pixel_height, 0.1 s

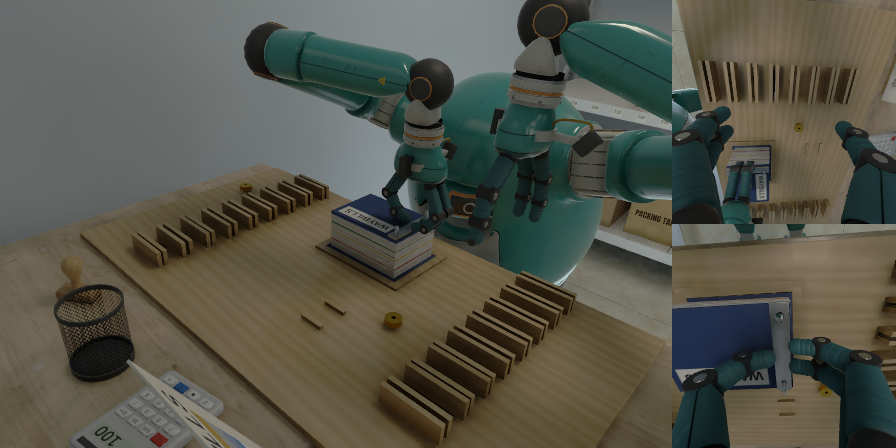R 138 418 767, 0 100 0, 70 0 -71, 12, tips 0 -17 130, 12 12 131, -12 12 131. L 218 307 585, -7 99 -7, -70 -10 -70, 116, tips 0 67 146, 12 -66 147, -12 -66 147. Base. Camera 512, 1 48 88, 100 -2 0

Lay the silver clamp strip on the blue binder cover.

R412225094500500500509t500494501i500508500m500507500 L503219204t500500500i500500500 B500500500
